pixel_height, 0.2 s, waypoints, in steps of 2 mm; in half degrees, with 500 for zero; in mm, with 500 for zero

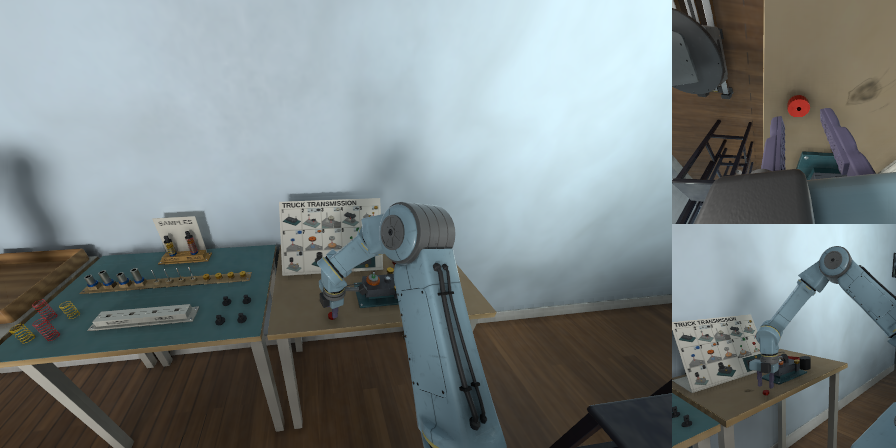R -6 645 530, -1 100 0, -43 -1 90, 37. Camera 1489, 0 51 86, 100 0 0

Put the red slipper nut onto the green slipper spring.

R333313420500500500500
